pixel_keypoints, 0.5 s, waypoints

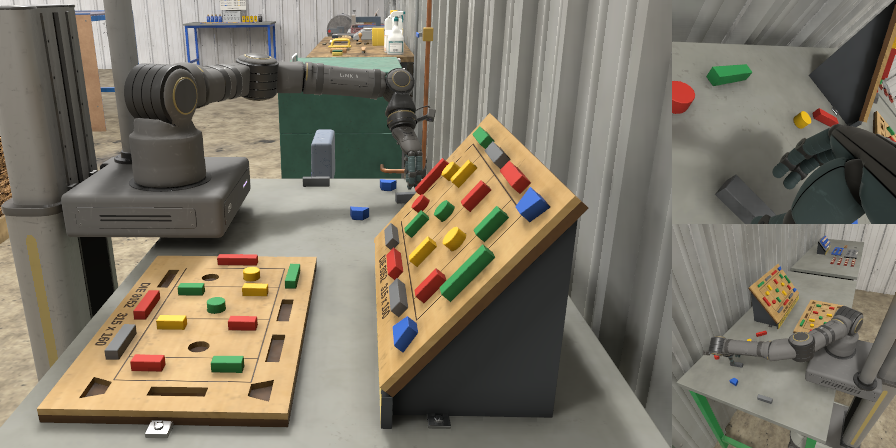R 164 -94 1370, 1 94 34, 11 34 -93, 36, tips 12 15 105, 18 63 106, 3 63 105. Base. Camera 433, -1 -94 -34

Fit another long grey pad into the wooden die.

R576369507572447501575454514t501510500i500488500m500490500 B500500500
